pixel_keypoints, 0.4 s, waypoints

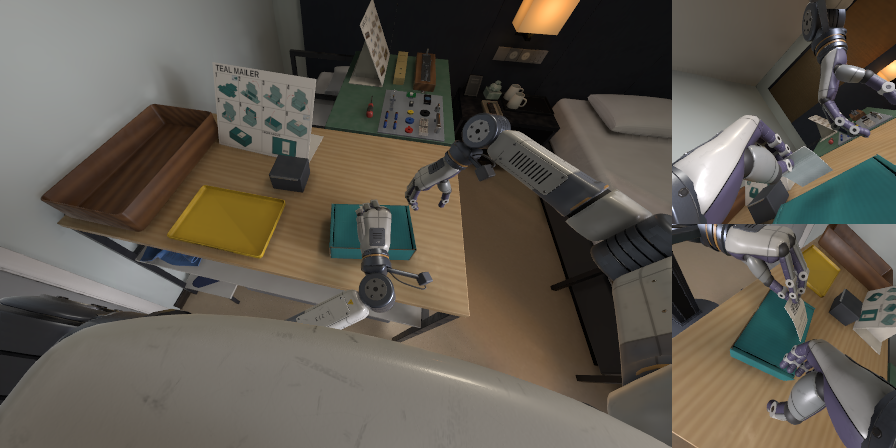R 261 -56 645, 24 63 74, -96 5 28, 52, tips 15 14 124, 21 80 125, 4 81 125, -13 81 122, -27 83 109. L 106 -33 602, 2 -41 91, -1 91 41, 0, tips 15 -39 124, 20 -50 125, 4 -51 125, -12 -47 121, -27 -49 110. Base. Head 11 57. Camera 1543, 0 -54 -84

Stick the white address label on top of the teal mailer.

R587422503600470500570474504t500499501i500500500m500501500r500500500l500500500 L552538564544506548545497548t502486495i499511496m500504497r500500500l500500500 B500500500
